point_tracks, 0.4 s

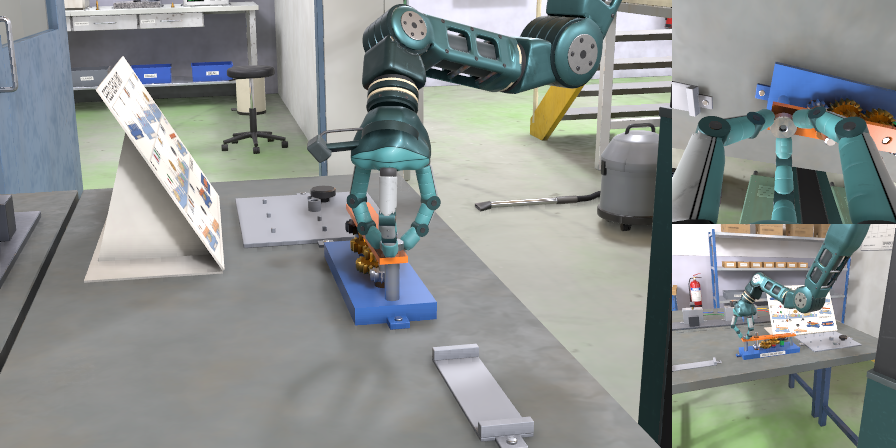R 67 19 1123, 2 96 28, 15 -28 95, 23, tips 0 -20 152, 17 10 151, -17 10 151. Camera 429, -2 -96 -28
0: (390.6, 140.3, 1.089)
1: (389.2, 244.4, 1.102)
2: (392.5, 233.8, 1.143)
3: (0.000, -0.020, 0.152)
4: (0.017, 0.010, 0.151)
5: (-0.017, 0.010, 0.151)

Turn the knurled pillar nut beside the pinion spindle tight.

0: (389.7, 139.6, 1.089)
1: (383.4, 241.3, 1.112)
2: (395.8, 235.7, 1.133)
3: (0.000, -0.009, 0.148)
4: (0.006, 0.003, 0.146)
5: (-0.005, 0.003, 0.145)
